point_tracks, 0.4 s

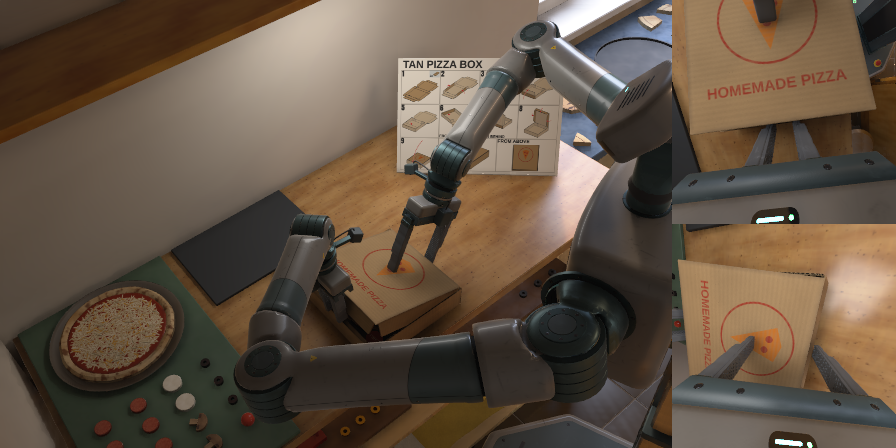R 172 84 1600, -26 84 48, 76 -13 64, 108. L -1 186 1521, 17 65 74, 59 53 -60, 30. Base. Camera 1279, -9 -70 -71
0: (428.3, 215.5, 1.543)
1: (390.9, 264.8, 1.559)
2: (430.0, 255.7, 1.641)
10: (324.6, 276.2, 1.432)
11: (341.6, 316.4, 1.506)
12: (327.9, 302.3, 1.536)
base: (0.000, 0.000, 0.000)

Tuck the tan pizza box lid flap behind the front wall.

0: (421.6, 220.4, 1.537)
1: (388.3, 271.2, 1.568)
2: (429.3, 256.0, 1.641)
10: (324.7, 275.6, 1.432)
11: (342.0, 315.6, 1.506)
12: (328.2, 301.6, 1.536)
